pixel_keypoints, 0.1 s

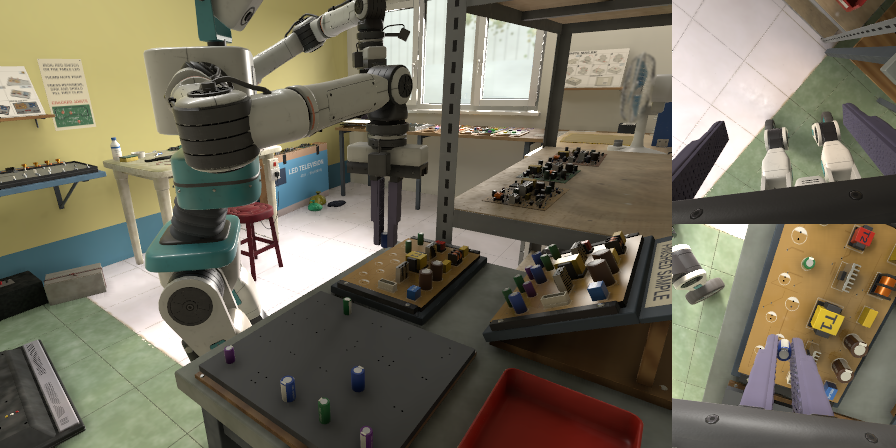R 89 25 732, 2 94 33, 89 13 -44, 14. L 93 -283 1076, 4 94 34, 16 33 -93, 128. Base. Camera 1217, -4 -94 -34

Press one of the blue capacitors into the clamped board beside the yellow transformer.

R558427546552519541561523547 L534266500541342500528335500 B500500500
